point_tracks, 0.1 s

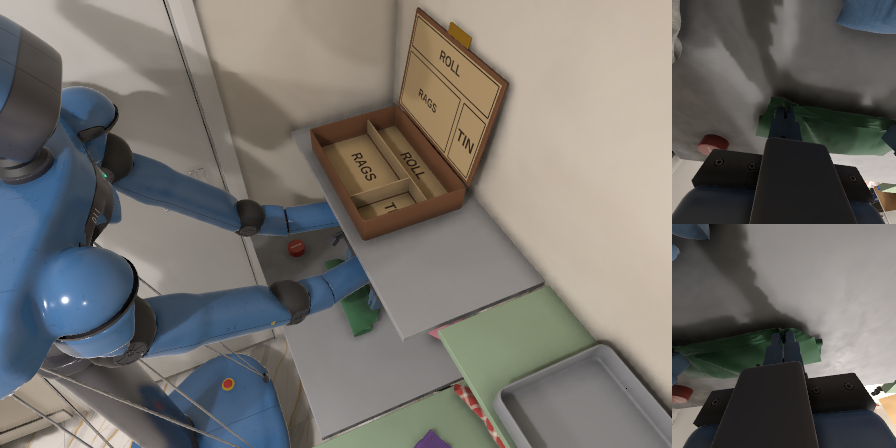R 112 229 1331, -12 70 70, 36 69 -63, 7. L 47 113 1436, -13 70 70, 36 69 -62, 2. Base. Camera 1196, -5 -65 -75
0: (381.8, 276.5, 1.246)
1: (371.8, 298.5, 1.339)
2: (375.6, 306.0, 1.322)
10: (356.3, 232.8, 1.352)
11: (351.4, 261.8, 1.430)
12: (348.8, 256.5, 1.443)
base: (0.000, 0.000, 0.000)

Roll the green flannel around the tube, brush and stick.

0: (381.8, 276.5, 1.246)
1: (370.8, 296.6, 1.343)
2: (376.6, 307.9, 1.318)
10: (356.4, 232.8, 1.352)
11: (352.7, 264.2, 1.424)
12: (347.6, 254.2, 1.450)
